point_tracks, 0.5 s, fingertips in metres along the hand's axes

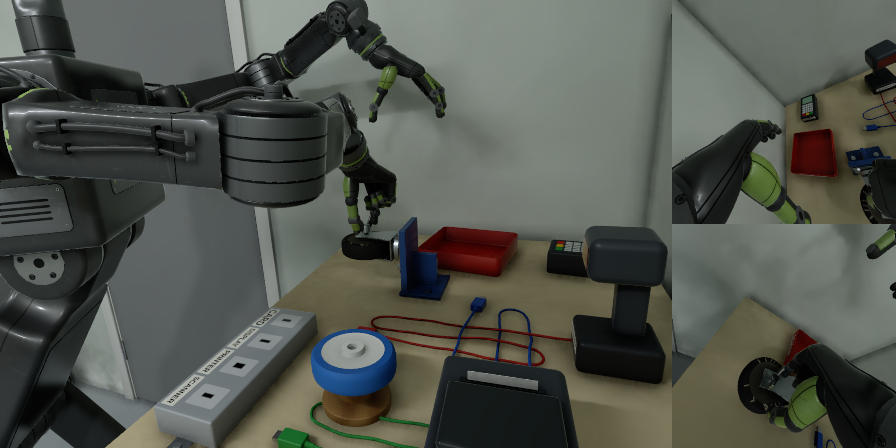R 57 -4 790, 8 96 28, 57 -27 78, 30, tips 15 14 124, 15 75 125, 6 44 74, -10 40 66, -22 39 60. L 140 -214 834, 8 96 27, -99 6 9, 96, tips 15 19 119, 21 -113 120, 4 -113 122, -13 -114 118, -28 -111 98. Base. Camera 351, -8 -96 -28
0: (361.4, 156.6, 0.757)
1: (358.5, 224.4, 0.771)
2: (372.2, 217.2, 0.809)
3 thumb: (0.015, 0.014, 0.124)
4 index: (0.015, 0.075, 0.125)
5 middle: (0.006, 0.044, 0.074)
6 ring: (-0.010, 0.040, 0.066)
7 little: (-0.022, 0.039, 0.060)
10: (403.3, 49.7, 0.801)
11: (376.2, 117.1, 0.839)
12: (435.5, 112.3, 0.828)
13 thumb: (0.015, 0.019, 0.119)
14 index: (0.021, -0.113, 0.120)
15 middle: (0.004, -0.113, 0.122)
16 ring: (-0.013, -0.114, 0.118)
17 little: (-0.028, -0.111, 0.098)
base: (0.000, 0.000, 0.000)

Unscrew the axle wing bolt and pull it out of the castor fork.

0: (340.7, 159.0, 0.741)
1: (338.4, 228.5, 0.753)
2: (353.8, 220.4, 0.795)
3 thumb: (0.015, 0.013, 0.124)
4 index: (0.015, 0.080, 0.125)
5 middle: (0.006, 0.044, 0.075)
7 little: (-0.021, 0.039, 0.060)
10: (402.4, 49.5, 0.802)
11: (375.5, 116.9, 0.840)
12: (434.6, 112.0, 0.830)
14 index: (0.021, -0.112, 0.121)
17 little: (-0.028, -0.111, 0.097)
